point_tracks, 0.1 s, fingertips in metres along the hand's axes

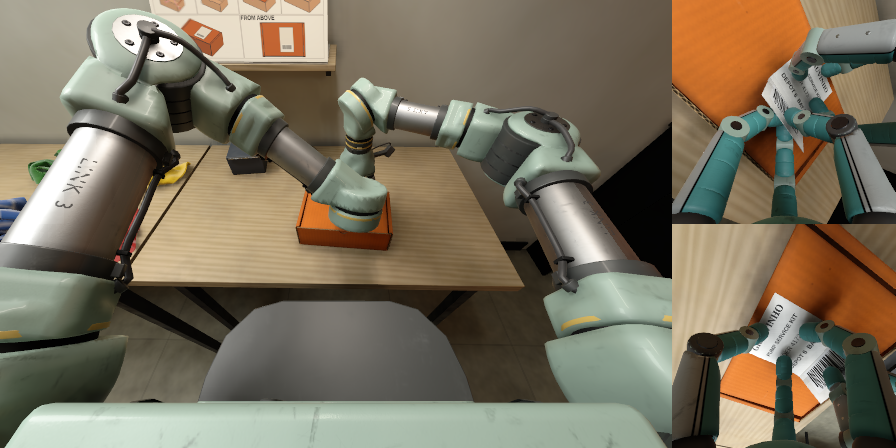R 50 -80 619, 0 62 78, -9 78 -62, 35, tips 0 -26 147, 23 13 146, -22 13 146. L 45 -32 571, 6 0 100, 7 -100 0, 0, tips 0 9 145, 5 -2 145, -4 -1 146. Base. Head 0 50. Camera 519, 0 -64 -77
0: (356.4, 157.2, 0.525)
1: (353.6, 187.3, 0.636)
2: (352.8, 201.4, 0.602)
3 thumb: (0.000, -0.026, 0.147)
4 index: (0.023, 0.013, 0.146)
5 middle: (-0.022, 0.013, 0.146)
10: (353.7, 207.1, 0.452)
11: (352.7, 206.4, 0.571)
12: (352.2, 214.3, 0.571)
13 thumb: (0.000, 0.009, 0.145)
14 index: (0.005, -0.002, 0.145)
15 middle: (-0.004, -0.001, 0.146)
base: (0.000, 0.000, 0.000)
head: (0.000, 0.873)

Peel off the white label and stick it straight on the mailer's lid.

0: (356.0, 162.1, 0.535)
1: (353.5, 190.8, 0.646)
2: (352.7, 204.9, 0.612)
3 thumb: (0.000, -0.025, 0.146)
4 index: (0.023, 0.013, 0.147)
5 middle: (-0.022, 0.013, 0.147)
10: (353.9, 206.8, 0.450)
11: (353.5, 197.7, 0.570)
12: (351.8, 222.6, 0.570)
13 thumb: (0.000, -0.020, 0.124)
14 index: (-0.029, 0.017, 0.110)
15 middle: (0.032, 0.019, 0.108)
head: (-0.003, 0.873)
